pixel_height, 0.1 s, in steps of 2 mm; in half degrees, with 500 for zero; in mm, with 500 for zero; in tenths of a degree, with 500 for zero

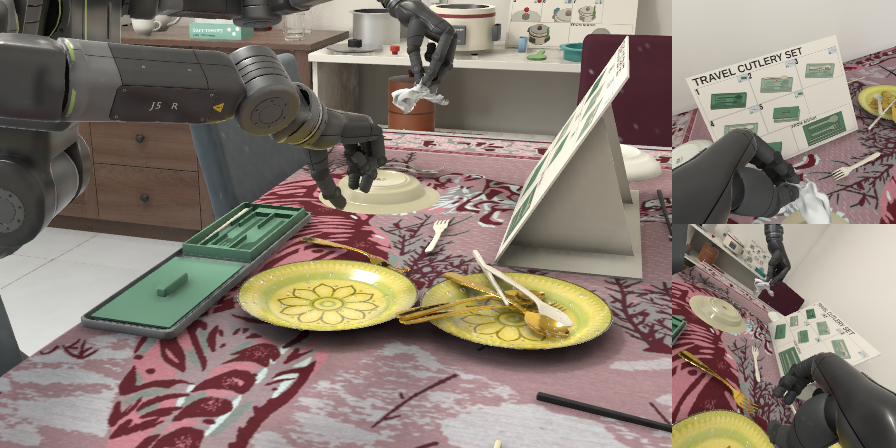R 13 310 1048, 22 94 26, 60 -34 72, 25, tips 15 27 124, 24 67 125, 6 67 125, -10 40 66, -22 39 60. L 144 243 1450, -14 90 -40, -94 0 33, 0, tips 17 -39 125, 25 -50 126, 7 -47 125, -10 -43 56, -22 -42 51. Base. Camera 1197, 0 32 95, 100 1 0

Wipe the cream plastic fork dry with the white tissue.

R348189444500500500501t500501500i500500500m500500500r500500500l500500500 L425078477t499489496i497507497m499504498r500500500l501501500 B500500500
